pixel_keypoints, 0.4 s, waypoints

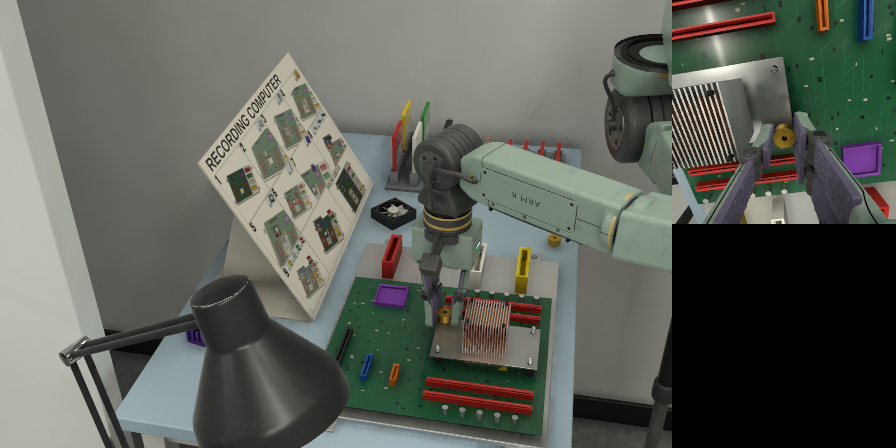R 155 122 1180, 5 84 54, -91 -18 36, 20. Base. Camera 809, -5 -84 -54

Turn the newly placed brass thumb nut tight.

R609522500612637495603616506 B500500500
